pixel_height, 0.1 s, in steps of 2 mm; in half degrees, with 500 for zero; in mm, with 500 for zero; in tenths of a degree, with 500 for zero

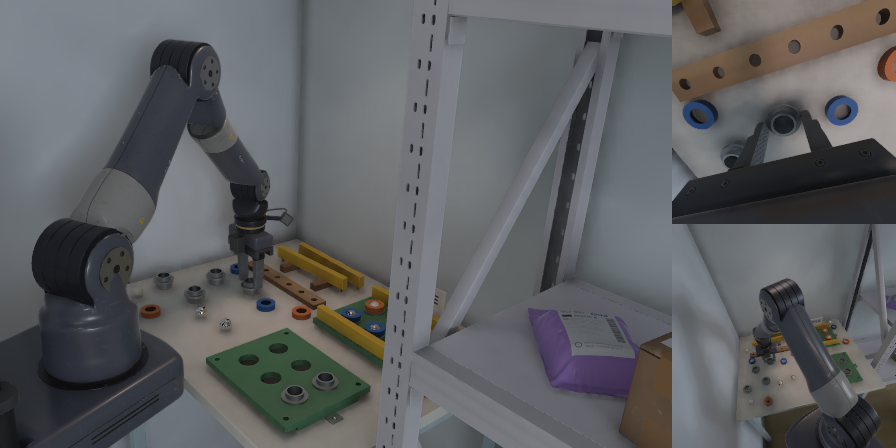R -162 647 1314, 0 100 0, 65 0 -76, 46. Base. Camera 1481, 2 36 93, 100 -5 0

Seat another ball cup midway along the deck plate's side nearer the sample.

R250278416500500500460 B500500500
